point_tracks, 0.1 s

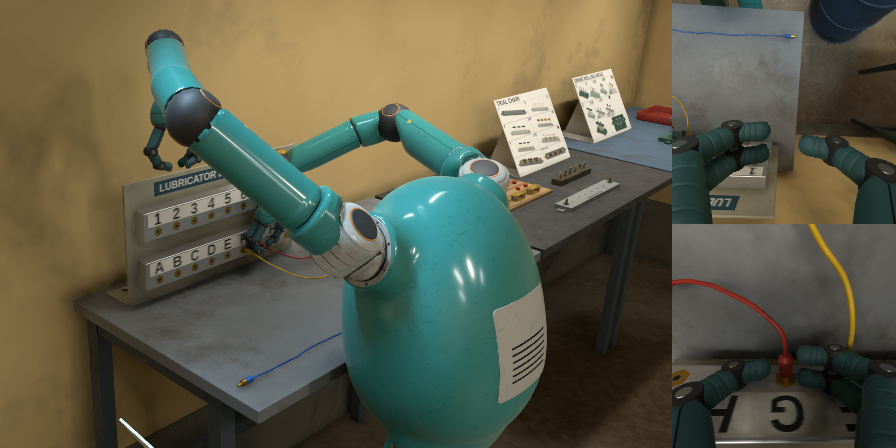R -189 63 2033, -24 85 48, -61 26 -75, 22, tips 0 -20 130, 12 19 131, -12 19 130. L -314 -108 1555, 5 96 27, -66 23 -71, 24, tips 0 22 129, 12 -20 130, -12 -20 130. Base. Camera 861, 5 -93 -36
0: (271.0, 207.6, 1.976)
1: (267.3, 245.0, 2.049)
2: (256.4, 249.5, 2.018)
3: (0.000, -0.020, 0.130)
4: (0.012, 0.019, 0.131)
5: (-0.012, 0.019, 0.130)
10: (170.1, 107.8, 1.522)
11: (167.2, 170.6, 1.539)
12: (185.2, 166.5, 1.570)
13: (0.000, 0.022, 0.129)
14: (0.012, -0.020, 0.130)
15: (-0.012, -0.020, 0.130)
base: (0.000, 0.000, 0.000)

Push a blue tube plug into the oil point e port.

0: (277.0, 205.8, 1.964)
1: (273.8, 243.3, 2.038)
2: (261.9, 247.9, 2.006)
3: (0.000, -0.020, 0.129)
4: (0.012, 0.020, 0.130)
5: (-0.012, 0.020, 0.130)
10: (170.2, 107.7, 1.522)
11: (167.4, 170.5, 1.539)
12: (185.2, 166.4, 1.570)
15: (-0.012, -0.019, 0.130)
